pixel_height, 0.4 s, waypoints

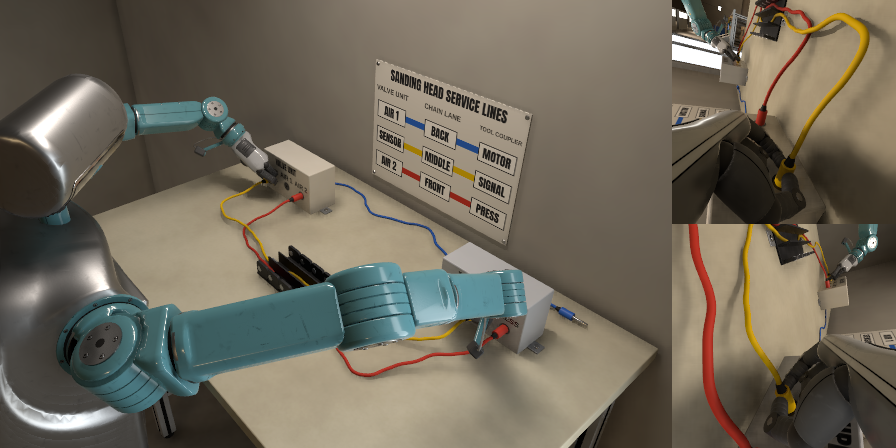R 250 742 793, 42 85 32, -62 0 79, 2, tips 18 34 106, 18 59 109, 6 45 63. L -170 741 1300, 41 85 34, -63 0 78, 3, tips 20 -34 107, 18 -59 109, 6 -45 63. Base. Camera 774, 0 56 83, 100 0 0

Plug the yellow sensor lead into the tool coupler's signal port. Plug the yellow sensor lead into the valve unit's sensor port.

R472316033500500500503t500497500i500502500m500500501 L269179034500500500503t500503501i500497500m500501501 B500500500
